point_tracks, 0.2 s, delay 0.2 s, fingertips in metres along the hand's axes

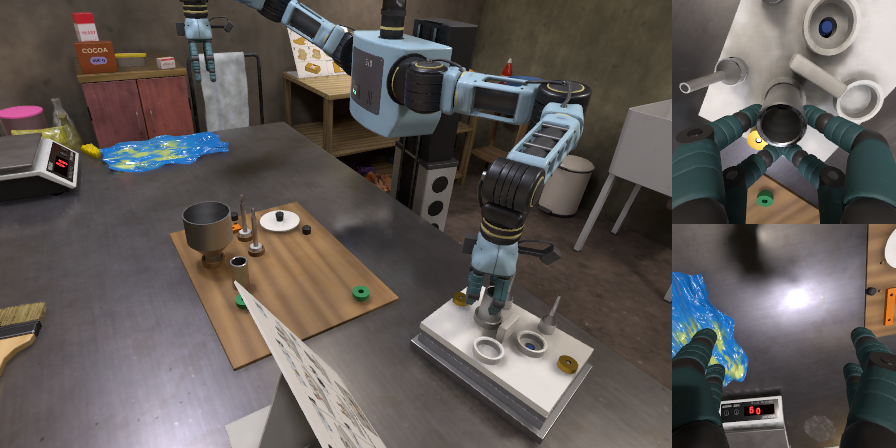R -362 -416 1107, -3 85 53, 34 51 -79, 112, tips 19 -66 131, 19 66 131, -19 66 131, -19 -66 131. L 252 129 698, 0 84 55, -30 52 -80, 27, tips 19 20 129, 19 -23 130, -19 -6 131, -19 3 131. Base. Camera 578, 4 -85 -53
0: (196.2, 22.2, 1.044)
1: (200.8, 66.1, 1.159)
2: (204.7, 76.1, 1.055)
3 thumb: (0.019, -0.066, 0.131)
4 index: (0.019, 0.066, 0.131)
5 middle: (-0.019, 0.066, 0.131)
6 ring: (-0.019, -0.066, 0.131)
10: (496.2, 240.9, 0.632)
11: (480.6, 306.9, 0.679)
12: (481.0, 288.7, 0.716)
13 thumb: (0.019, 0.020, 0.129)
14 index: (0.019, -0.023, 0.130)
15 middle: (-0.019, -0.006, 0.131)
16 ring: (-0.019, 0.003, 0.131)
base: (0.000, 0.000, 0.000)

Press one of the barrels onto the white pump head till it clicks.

0: (196.1, 22.0, 1.042)
1: (200.7, 65.9, 1.157)
2: (204.6, 76.1, 1.053)
10: (495.1, 247.7, 0.639)
11: (479.0, 309.2, 0.692)
12: (479.4, 296.5, 0.718)
13 thumb: (0.019, -0.006, 0.116)
14 index: (0.019, 0.019, 0.106)
15 middle: (-0.019, 0.033, 0.098)
16 ring: (-0.019, -0.035, 0.097)
